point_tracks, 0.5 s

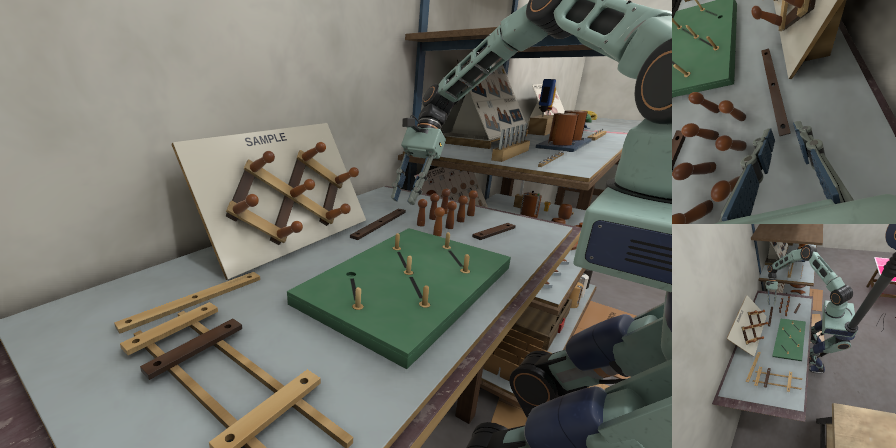R 182 -79 1027, -35 93 -13, -80 -23 56, 37. Base. Camera 1073, 0 -93 -36
0: (418.6, 152.1, 1.042)
1: (413.6, 195.1, 1.011)
2: (394.4, 191.2, 1.043)
base: (0.000, 0.000, 0.000)

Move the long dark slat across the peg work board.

0: (415.2, 161.0, 1.035)
1: (410.3, 204.6, 1.004)
2: (391.0, 200.4, 1.035)
